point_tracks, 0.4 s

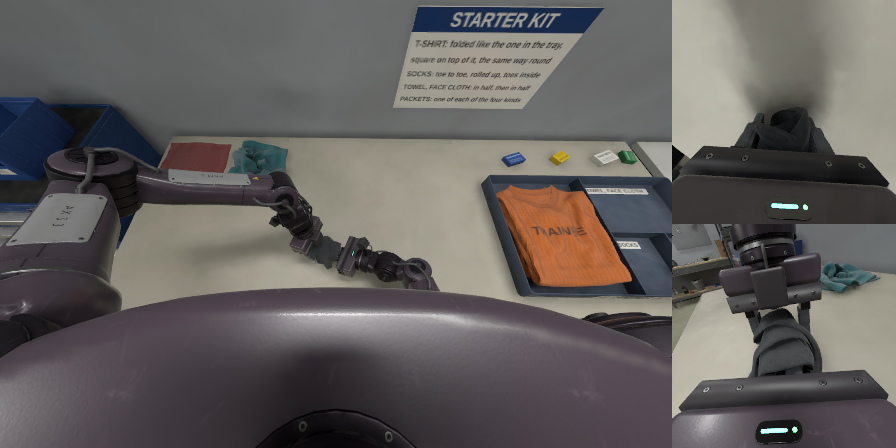R -40 78 709, -89 -20 42, 40 -79 47, 4. L -68 80 735, 19 51 84, 38 -83 42, 56. Base. Head 0 63. Camera 714, 0 -45 -89
0: (357.6, 257.7, 0.659)
1: (320.8, 250.8, 0.703)
2: (324.0, 244.4, 0.714)
10: (303.2, 229.6, 0.634)
11: (319.2, 237.4, 0.751)
12: (309.4, 257.6, 0.719)
base: (0.000, 0.000, 0.000)
head: (-0.001, 1.100)

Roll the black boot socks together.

0: (357.6, 257.7, 0.659)
1: (320.9, 250.5, 0.703)
2: (323.8, 244.7, 0.714)
10: (303.2, 229.7, 0.634)
11: (318.8, 238.0, 0.750)
12: (309.7, 257.0, 0.720)
head: (0.001, 1.099)
